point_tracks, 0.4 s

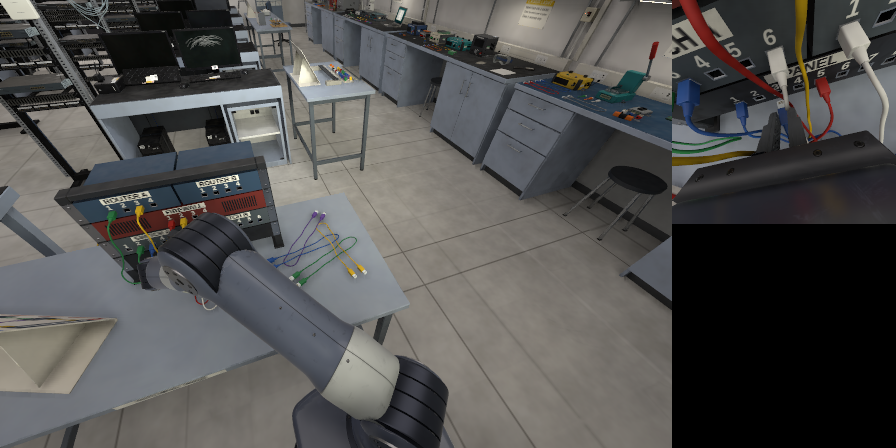R -463 117 816, -23 2 97, 94 -24 23, 13. Base. Head -20 45. Camera 753, 0 -71 -71
0: (173.7, 265.3, 0.699)
1: (182.2, 261.6, 0.812)
2: (193.5, 258.8, 0.820)
base: (0.000, 0.000, 0.000)
head: (-0.351, 0.785)

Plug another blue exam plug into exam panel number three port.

0: (173.6, 263.7, 0.703)
1: (184.2, 259.7, 0.817)
2: (191.1, 258.0, 0.822)
